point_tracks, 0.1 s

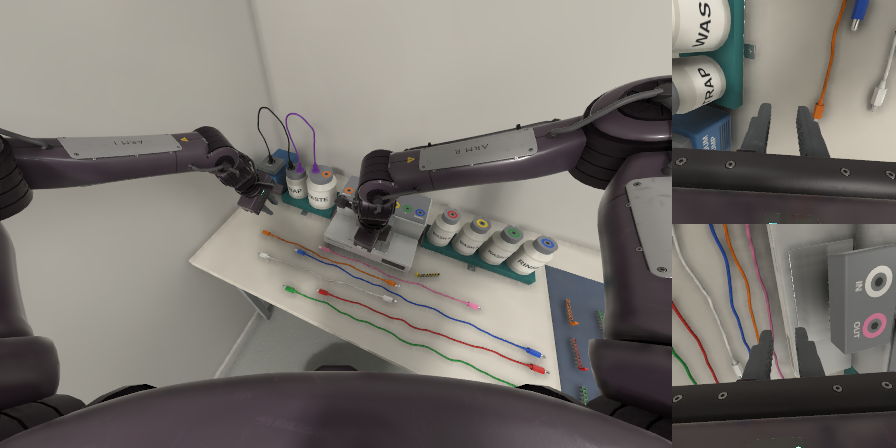R 95 49 638, 7 44 89, 47 -81 36, 22. L -207 -55 716, 16 35 93, -35 90 -28, 26. Base. Head 0 52. Camera 673, 0 -61 -79
0: (371.5, 221.5, 0.530)
1: (365.2, 246.6, 0.630)
2: (371.4, 234.2, 0.645)
10: (251.5, 187.4, 0.605)
11: (267.2, 212.2, 0.709)
12: (273.4, 199.7, 0.722)
base: (0.000, 0.000, 0.000)
head: (0.000, 0.907)

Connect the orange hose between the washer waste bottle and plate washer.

0: (374.2, 228.3, 0.538)
1: (371.0, 256.3, 0.629)
2: (376.4, 243.8, 0.647)
10: (257.7, 192.5, 0.613)
11: (266.2, 217.8, 0.714)
12: (273.7, 206.3, 0.731)
